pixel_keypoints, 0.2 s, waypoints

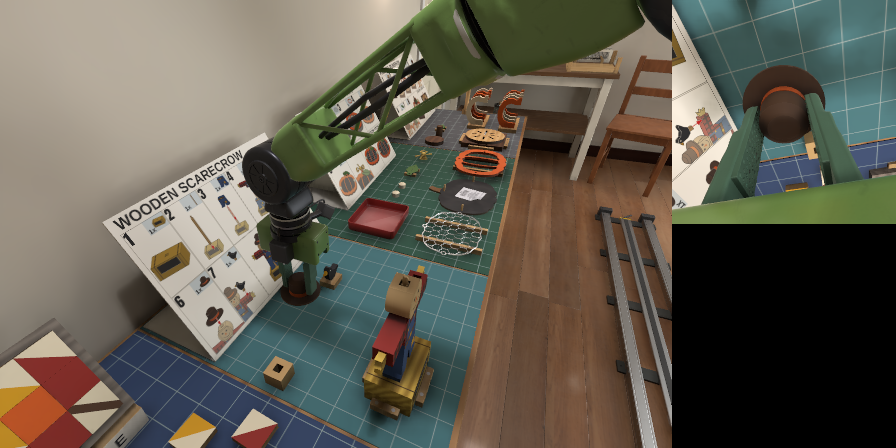R -66 116 656, 4 83 56, 89 22 -40, 38. Camera 555, -5 -83 -56

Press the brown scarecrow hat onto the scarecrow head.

R482467357474557371501569372
